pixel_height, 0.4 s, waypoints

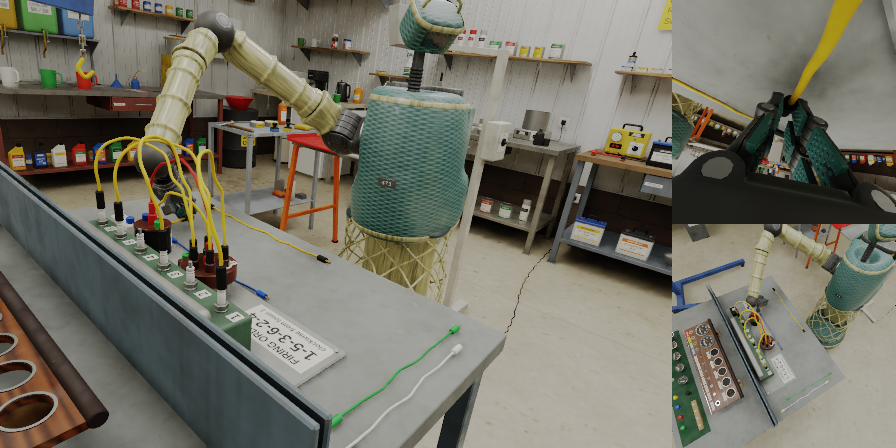R -374 420 1138, 12 76 64, -99 1 17, 13. Base. Camera 467, 4 34 94, 99 -11 0

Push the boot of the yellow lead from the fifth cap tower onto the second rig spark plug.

R187205062500500500487 B500500500
